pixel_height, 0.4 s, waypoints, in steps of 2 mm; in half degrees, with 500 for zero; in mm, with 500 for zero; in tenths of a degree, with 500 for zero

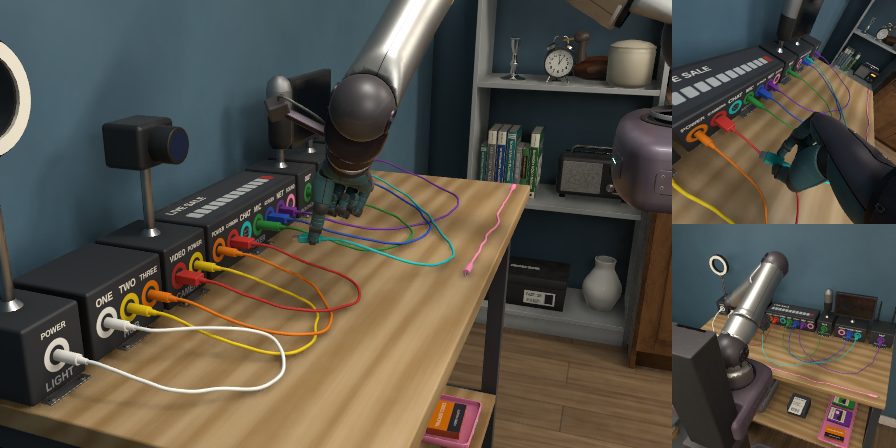R -27 323 927, -29 96 4, 15 0 99, 4, tips 15 31 124, 16 55 125, 7 44 64, -10 42 57, -22 41 52. Base. Camera 1196, 0 32 95, 100 0 0

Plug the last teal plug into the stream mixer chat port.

R287229427501524500496t503526489i505476488m500501499r499501499l500500500
